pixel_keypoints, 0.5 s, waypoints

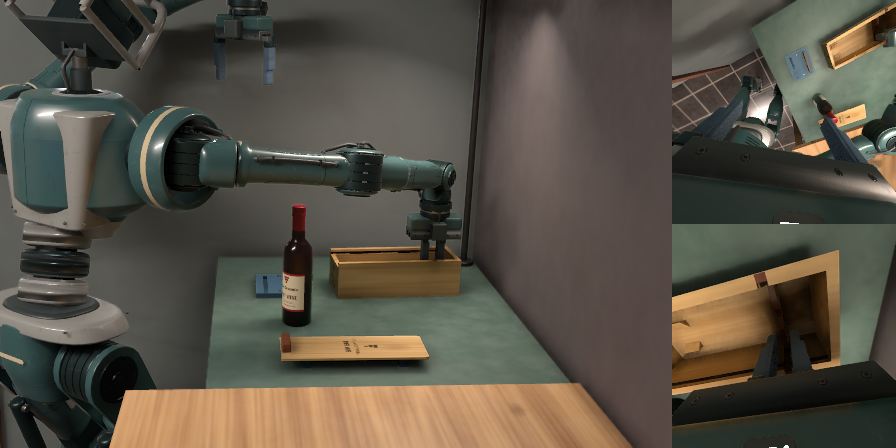R 206 98 1876, -4 96 27, 99 -1 17, 18. L -187 -301 1758, -3 96 27, 85 17 -50, 110. Base. Camera 1486, 3 -96 -27

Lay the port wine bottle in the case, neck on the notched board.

R597446463580525471597525473 L408188500 B500500500
